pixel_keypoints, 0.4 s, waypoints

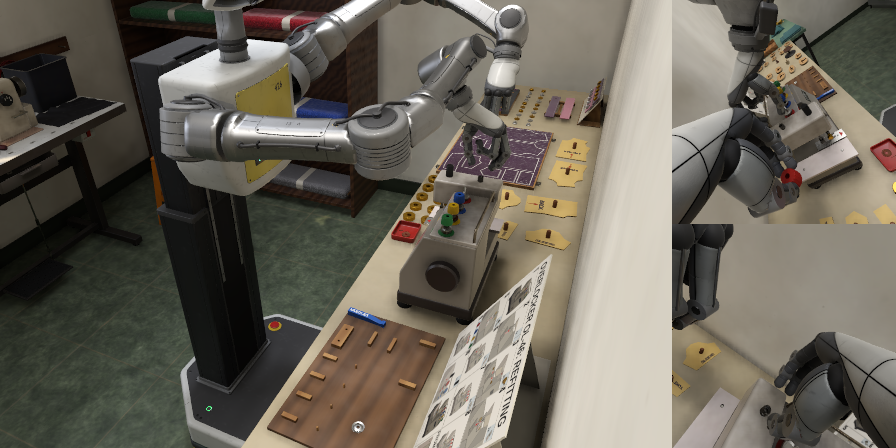R 334 -143 1267, 4 83 55, 90 21 -38, 31, tips 15 27 134, 25 74 136, 6 74 135, -11 44 71. L 383 -255 1378, 4 83 55, 32 -53 78, 14, tips 16 -34 134, 26 -64 135, 7 -64 135, -11 -46 60. Base. Camera 894, -4 -83 -55

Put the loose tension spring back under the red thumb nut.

R651331500635402499654408501t500502500i500496499m500498500r500499500 L658274500653343496652347504t494489497i498504498m500506498r500500500 B500500500
